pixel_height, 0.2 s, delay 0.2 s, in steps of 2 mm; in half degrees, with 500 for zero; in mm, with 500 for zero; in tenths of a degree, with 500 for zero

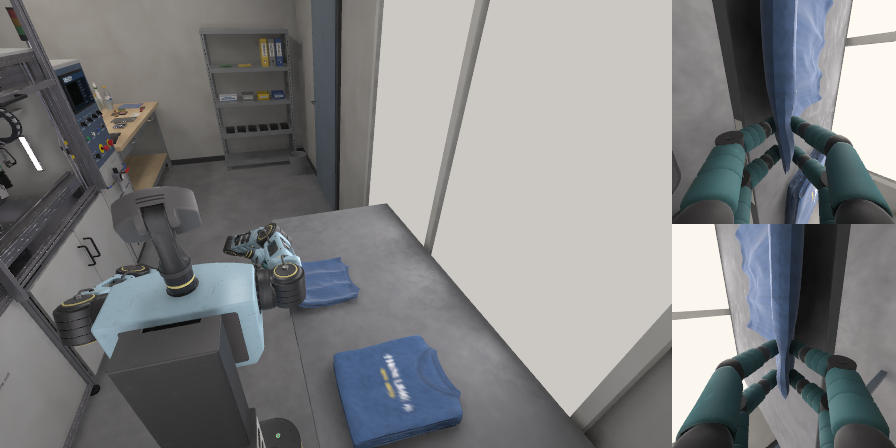R -246 909 1044, 79 58 21, -56 82 -14, 3, tips 19 -9 132, 19 10 131, -19 9 131, -19 -11 132. L -189 909 842, 79 58 21, 56 -82 14, 2, tips 19 10 132, 19 -9 132, -19 -8 132, -19 11 133. Base. Camera 1810, 0 56 83, 100 -1 0

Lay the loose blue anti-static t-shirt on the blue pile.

R278254472500500500497t500530480i500459469m500461469r500542468 L285288472500500500498t500469479i500541467m500541466r500456466 B500500500
